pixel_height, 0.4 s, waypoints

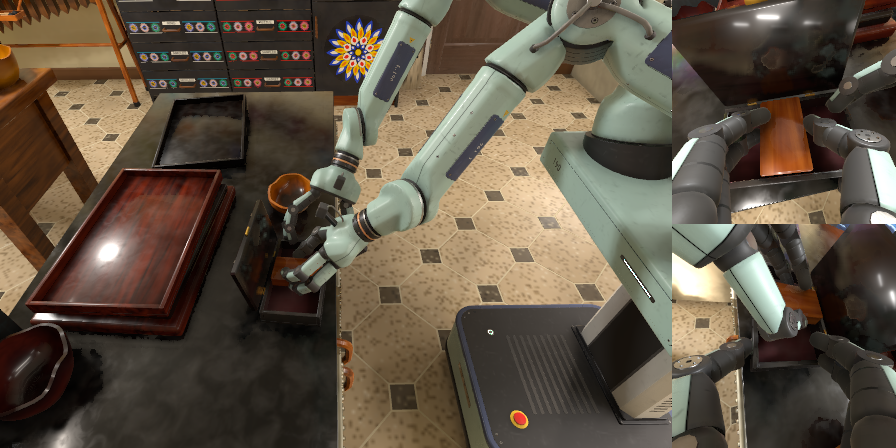R -56 639 592, -38 67 -63, -92 -30 24, 81, tips 0 -52 176, 15 43 178, -15 59 178. L -86 626 514, -74 67 5, 15 9 99, 47, tips 0 36 176, 15 -26 176, -15 -40 178. Camera 686, -1 70 71, 100 1 0

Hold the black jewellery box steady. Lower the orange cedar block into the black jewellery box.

R313243040499500497487t500501500i500503500m500491500 L296272037500500500485t500491498i500500500m500515497
